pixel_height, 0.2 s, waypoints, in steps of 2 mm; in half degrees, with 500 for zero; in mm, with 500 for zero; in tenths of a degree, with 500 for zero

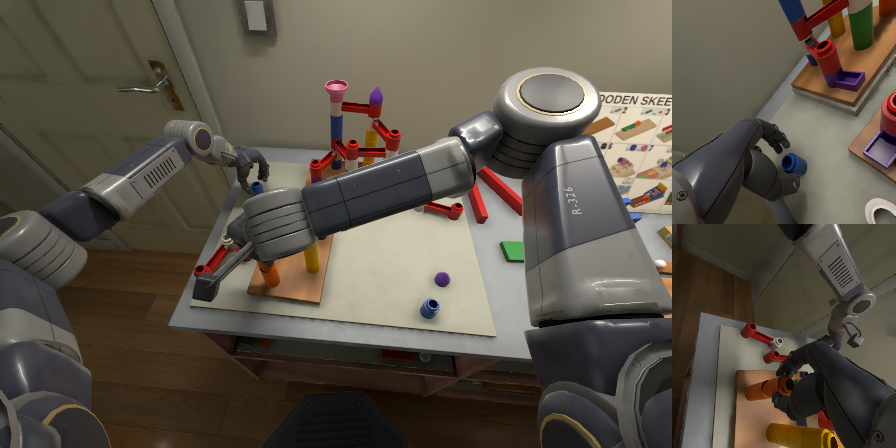R -140 440 272, 7 99 10, -75 -1 67, 23, tips 15 29 124, 23 65 125, 6 68 125, -10 43 56, -22 42 51. L -222 522 559, 0 100 0, -46 0 -89, 43, tips 15 -18 125, 23 -75 125, 6 -75 125, -10 -40 66, -21 -39 60. Base. Camera 1397, 0 78 62, 100 0 0

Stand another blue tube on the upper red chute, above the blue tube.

R262258474500500500485t503528490i498485495m500486495r500500500l500499500 L256185432500500500497t500496500i500501500m500501500r500500500l500500500
